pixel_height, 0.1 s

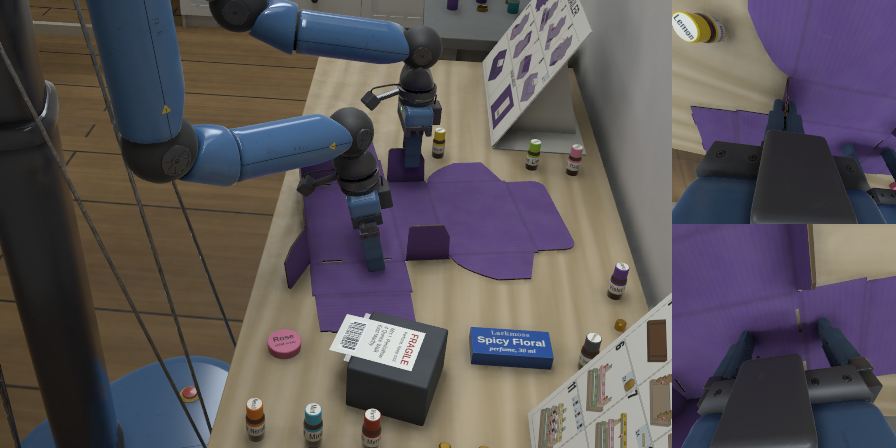R 79 833 1103, 20 98 2, 8 0 -100, 94. L 158 796 1326, 0 100 0, 8 0 -100, 7. Base. Camera 851, 1 58 81, 100 -2 0

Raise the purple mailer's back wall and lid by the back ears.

R371248009500500500501 L404155062500500497499 B500500500
